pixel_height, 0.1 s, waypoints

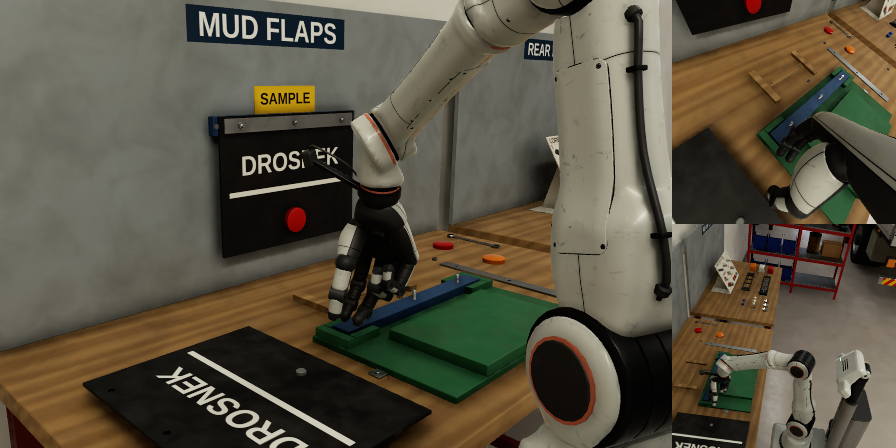R 18 366 936, -33 90 -30, 39 41 82, 53, tips 21 29 176, 33 104 179, 9 104 178, -14 57 94, -30 55 84. Base. Camera 460, 0 23 97, 100 -1 0

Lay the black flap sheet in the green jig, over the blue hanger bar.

R324336066478528495501t500500500i500500500m500500500r500500499l501500500 B500500500
